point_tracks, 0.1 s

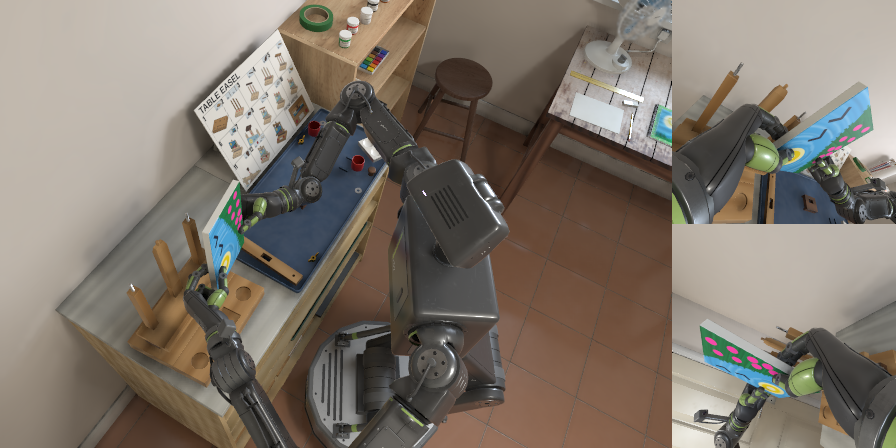R -223 7 1123, -25 65 -72, -96 -25 11, 8, tips 16 33 125, 25 56 126, 5 56 125, -10 43 56, -22 42 51. L -250 96 1053, 19 -72 67, 97 23 -4, 8, tips 14 -36 124, 21 -59 125, 6 -59 125, -10 -40 59, -21 -40 53. Base. Camera 1276, 10 -53 -84
0: (254.6, 193.5, 1.209)
1: (240.8, 227.8, 1.121)
2: (228.8, 224.6, 1.124)
3: (0.016, 0.033, 0.125)
4: (0.025, 0.056, 0.126)
5: (0.005, 0.056, 0.125)
6: (-0.010, 0.043, 0.056)
7: (-0.022, 0.042, 0.051)
10: (193.1, 317.7, 0.973)
11: (221.6, 270.6, 1.052)
12: (208.5, 267.5, 1.053)
13: (0.014, -0.036, 0.124)
14: (0.021, -0.059, 0.125)
15: (0.006, -0.059, 0.125)
16: (-0.010, -0.040, 0.059)
17: (-0.021, -0.040, 0.053)
base: (0.000, 0.000, 0.000)

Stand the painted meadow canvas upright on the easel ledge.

0: (254.5, 193.5, 1.209)
1: (238.9, 227.2, 1.122)
2: (230.5, 225.0, 1.124)
3: (0.017, 0.033, 0.125)
4: (0.025, 0.055, 0.126)
5: (0.005, 0.055, 0.125)
6: (-0.010, 0.043, 0.055)
7: (-0.021, 0.042, 0.051)
10: (193.1, 317.7, 0.973)
11: (219.7, 270.2, 1.052)
12: (210.4, 268.0, 1.053)
13: (0.021, -0.076, 0.100)
14: (0.020, -0.037, 0.115)
15: (0.005, -0.039, 0.113)
16: (-0.010, -0.041, 0.057)
17: (-0.021, -0.041, 0.051)
